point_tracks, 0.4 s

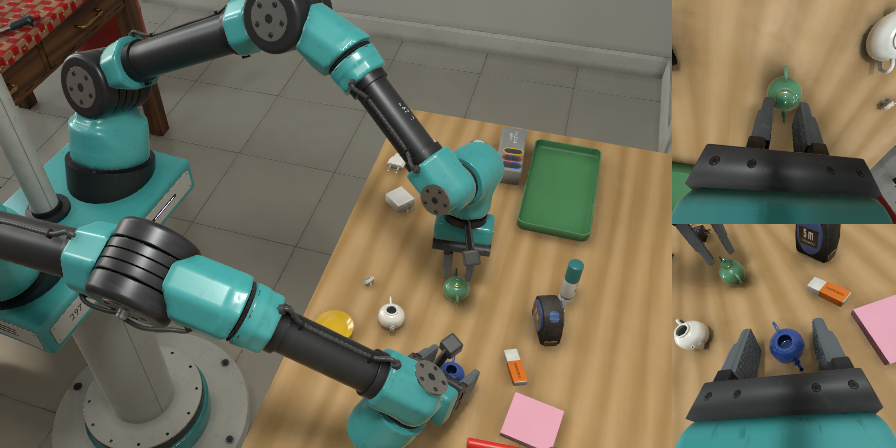R 177 226 1082, 59 -21 78, 77 43 -47, 64. L 212 76 1204, -1 84 55, -97 -14 19, 26. Camera 1778, -4 -70 -72
0: (409.5, 400.0, 0.989)
1: (426.4, 354.8, 1.102)
2: (471.9, 383.3, 1.062)
10: (465.4, 208.2, 1.139)
11: (444.4, 265.3, 1.208)
12: (470.9, 269.2, 1.200)

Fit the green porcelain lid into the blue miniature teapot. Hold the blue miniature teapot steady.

0: (410.7, 401.1, 0.996)
1: (427.5, 356.1, 1.109)
2: (472.7, 384.5, 1.070)
10: (465.3, 210.2, 1.142)
11: (444.4, 266.9, 1.212)
12: (470.9, 270.8, 1.204)
